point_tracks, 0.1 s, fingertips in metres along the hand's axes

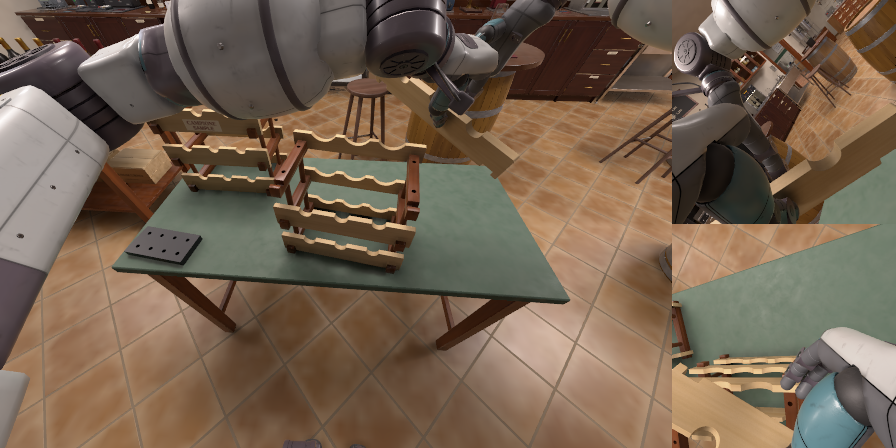R 238 -293 470, -78 62 1, 20 23 95, 85, tips 21 5 153, 30 110 155, 6 110 154. L 213 -211 436, 18 23 96, -80 60 1, 8, tips 21 -43 153, 29 -72 154, 5 -72 154. Base. Head 5 50. Camera 594, 0 -64 -77
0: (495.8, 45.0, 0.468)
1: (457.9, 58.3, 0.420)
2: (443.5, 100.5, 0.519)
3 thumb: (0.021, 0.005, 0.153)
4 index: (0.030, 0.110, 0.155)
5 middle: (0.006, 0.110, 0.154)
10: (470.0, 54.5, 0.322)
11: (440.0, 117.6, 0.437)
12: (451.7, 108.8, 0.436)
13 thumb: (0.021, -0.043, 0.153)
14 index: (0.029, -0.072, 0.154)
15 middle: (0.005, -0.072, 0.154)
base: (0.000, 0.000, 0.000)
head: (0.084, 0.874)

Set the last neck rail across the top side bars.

0: (497.6, 41.9, 0.464)
1: (459.6, 55.9, 0.417)
2: (444.8, 98.3, 0.516)
5 middle: (0.006, 0.110, 0.155)
10: (470.5, 53.9, 0.321)
11: (441.9, 116.0, 0.436)
12: (450.3, 109.7, 0.436)
13 thumb: (0.024, -0.068, 0.143)
14 index: (0.029, -0.056, 0.147)
15 middle: (0.006, -0.063, 0.150)
head: (0.082, 0.873)
